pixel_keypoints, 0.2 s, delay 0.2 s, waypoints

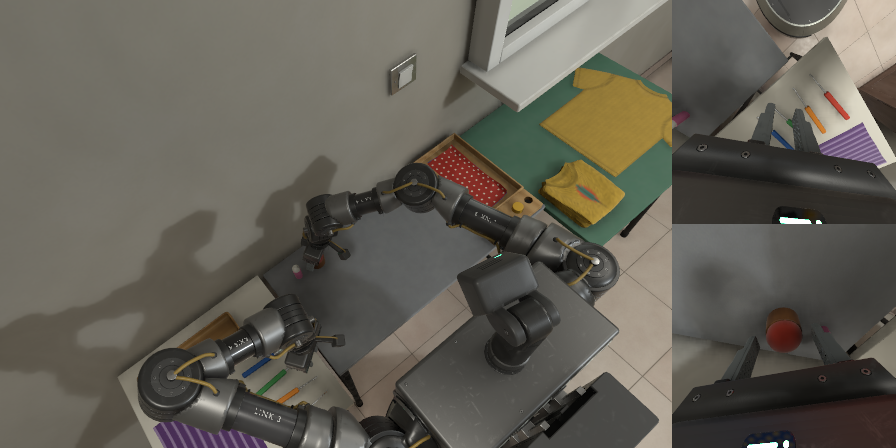R -61 93 1421, -11 42 90, -34 83 -43, 73. L -62 319 1163, 12 50 86, -28 85 -45, 26. Base. Camera 2083, -12 -50 -86

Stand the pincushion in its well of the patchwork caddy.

R483524506485528506474568506 L465673500 B500500500
